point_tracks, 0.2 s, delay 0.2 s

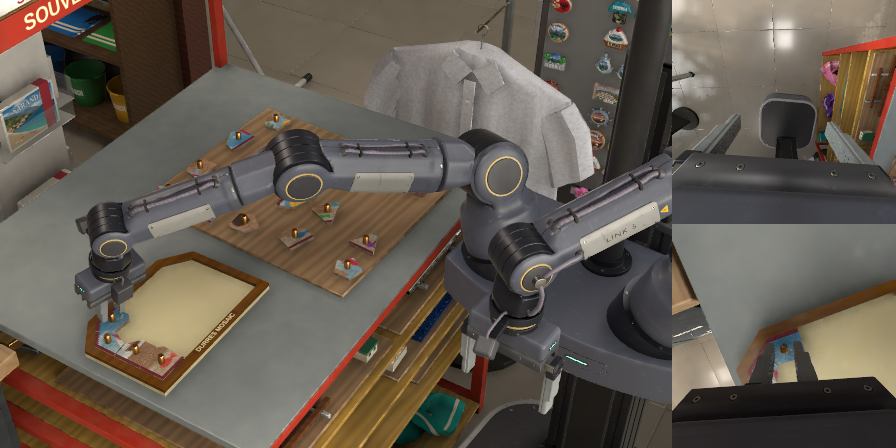R -393 149 1781, -17 63 76, 73 -44 52, 23. L 231 214 1383, 2 77 63, -78 -38 49, 110. Base. Camera 1281, -1 -77 -63
0: (109.5, 267.5, 1.689)
1: (99.0, 314.5, 1.769)
2: (120.2, 302.6, 1.792)
10: (513.9, 317.8, 1.307)
11: (465.0, 359.6, 1.415)
12: (548.0, 403.7, 1.351)
base: (0.000, 0.000, 0.000)

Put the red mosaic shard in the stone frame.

0: (141.3, 235.9, 1.699)
1: (130.0, 286.6, 1.775)
2: (149.1, 273.9, 1.800)
10: (514.3, 317.8, 1.307)
11: (465.2, 359.6, 1.415)
12: (548.3, 403.8, 1.351)
